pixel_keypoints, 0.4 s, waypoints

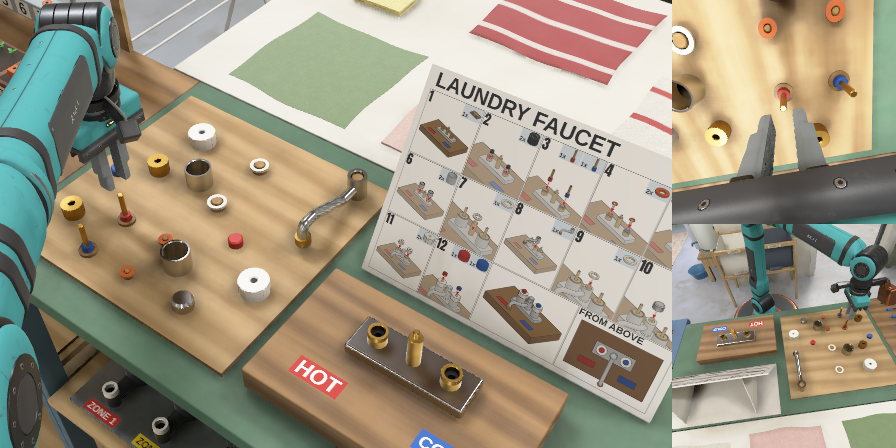R -310 -68 1133, 0 69 72, -58 59 -56, 19. Camera 873, 0 -69 -72

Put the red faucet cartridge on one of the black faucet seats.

R270371534
